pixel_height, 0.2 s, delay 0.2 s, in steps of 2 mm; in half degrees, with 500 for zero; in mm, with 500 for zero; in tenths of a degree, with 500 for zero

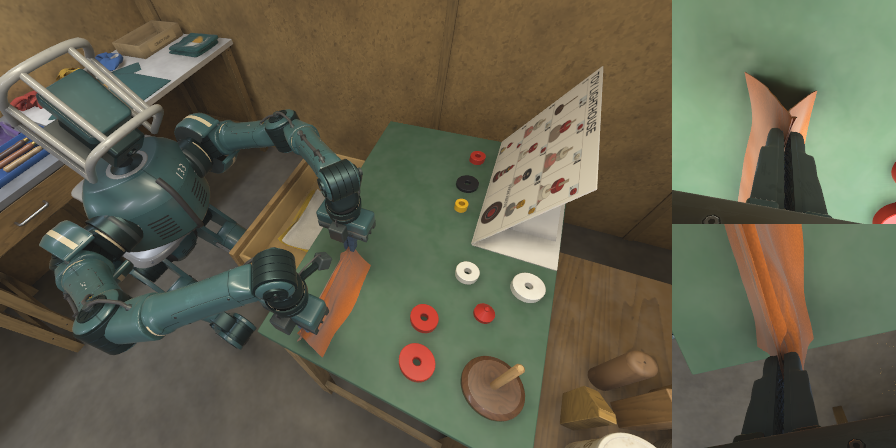R -137 593 209, 1 100 0, 88 0 -47, 3. L -43 594 388, 0 100 1, 88 0 -47, 3. Base. Camera 1506, -10 79 60, 99 13 0

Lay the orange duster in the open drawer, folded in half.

R295315472500500500501 L343233472500500500501
